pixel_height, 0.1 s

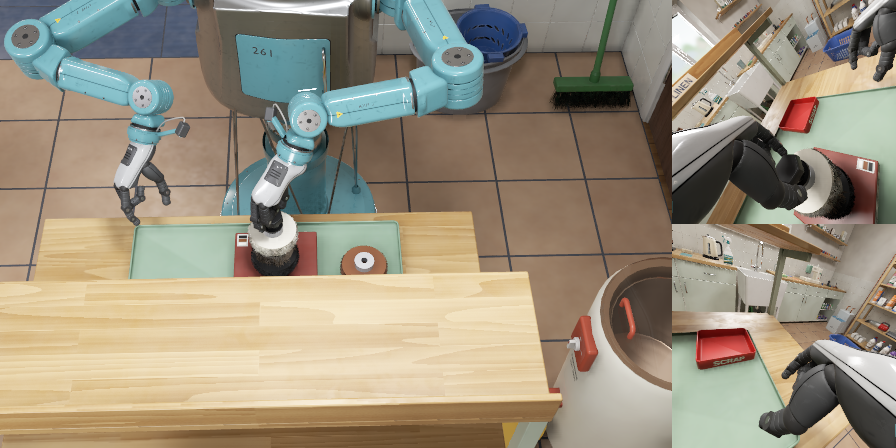R -352 1434 1028, 29 91 -31, -74 0 -68, 37, tips 15 11 124, 15 83 125, 6 44 74. L -107 1379 977, 1 100 0, 55 0 83, 31, tips 15 -15 124, 15 -79 126, 7 -43 74. Base. Camera 1572, 1 82 57, 100 -1 0

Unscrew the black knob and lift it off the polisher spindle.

R149208137500500500501t499500500i500500500m500500501 L271215192501547501501t500500500i500499500m500500500 B500500500
